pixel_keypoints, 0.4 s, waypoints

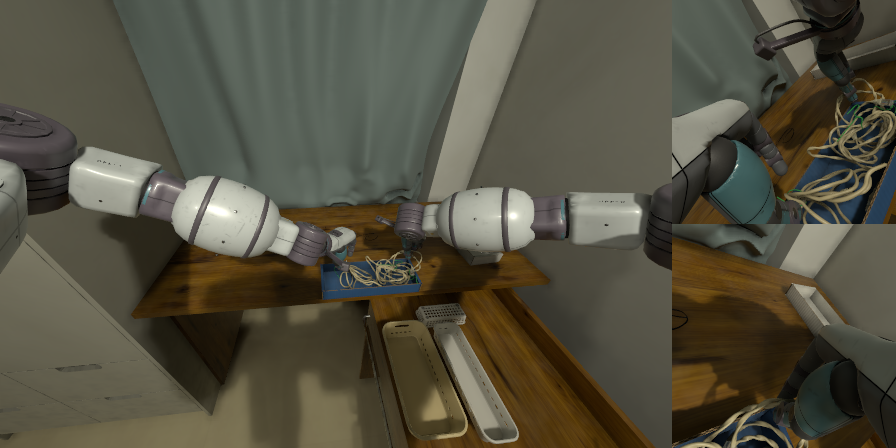R 271 113 830, 2 81 58, 66 -44 60, 0, tips 22 55 152, 24 73 154, 9 55 81. L 33 114 736, 13 65 75, -47 70 -53, 19, tips 22 -31 153, 22 -86 155, 9 -54 93. Base. Head 0 36. Camera 751, 0 -81 -58

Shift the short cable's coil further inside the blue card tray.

R578505500t500503499i501497499m500500500 L505516523505557516513542520t500500500i500500499m500500500 B500500500
